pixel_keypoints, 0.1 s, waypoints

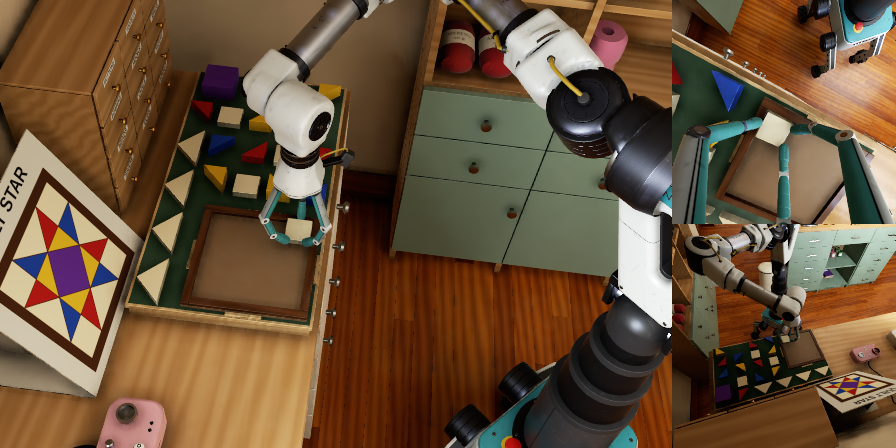R -68 20 1384, -6 61 79, -14 78 -62, 41, tips 0 -44 199, 16 8 199, -16 9 199. Base. Camera 1165, 6 -61 -79

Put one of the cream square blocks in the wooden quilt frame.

R462449500464493502457538499t500493500i503502500m497502500 B500500500
